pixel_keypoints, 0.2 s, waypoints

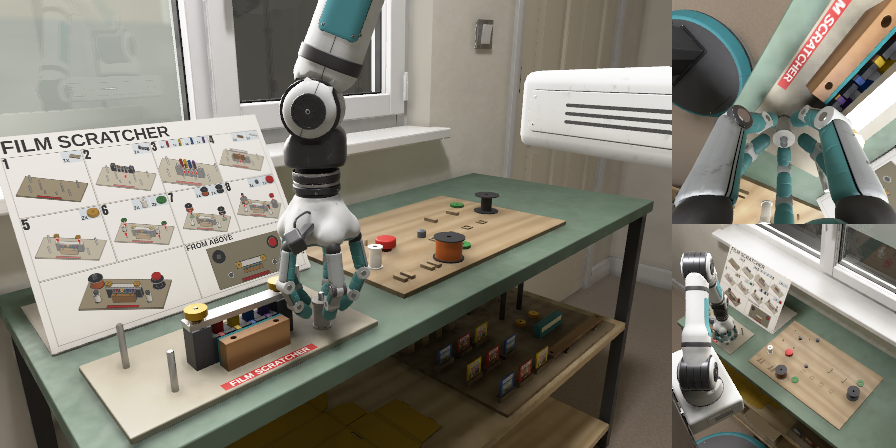R -20 103 674, 3 96 29, -39 -26 88, 36, tips 0 -26 147, 25 -8 147, 15 21 147, -15 21 147, -25 -8 147. Base. Camera 1103, -2 -96 -29

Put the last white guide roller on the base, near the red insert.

R481481498493623495476597501t500499500i501499500m500501500r499502500l499500501 B500500500
